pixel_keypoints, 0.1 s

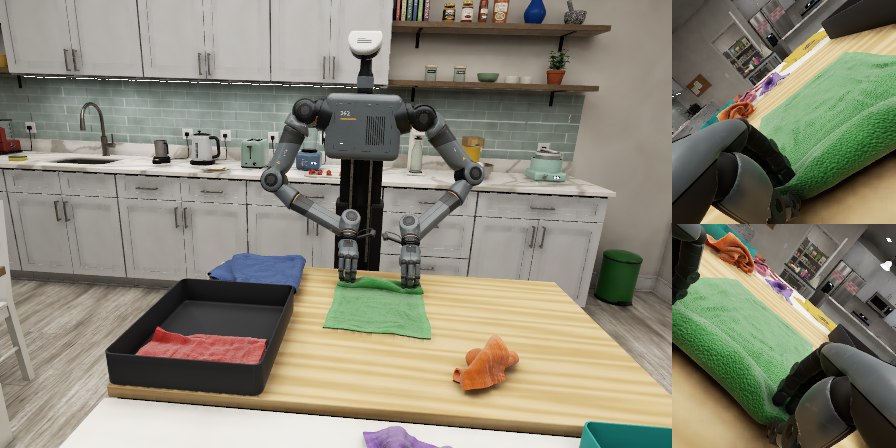R 51 188 1451, -5 100 5, -6 5 -100, 15, tips 17 32 123, 25 63 124, 6 64 124, -14 60 121. L 236 203 1418, -4 100 3, 7 -3 100, 12, tips 18 -35 123, 25 -62 124, 6 -64 124, -14 -61 121. Base. Camera 1388, 3 -96 -28

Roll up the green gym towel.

R515529500514579497513580504t501506499i500495499m500498499r500498500 L570536500568588497568589505t500492498i499507498m500503499r500503500 B500500500
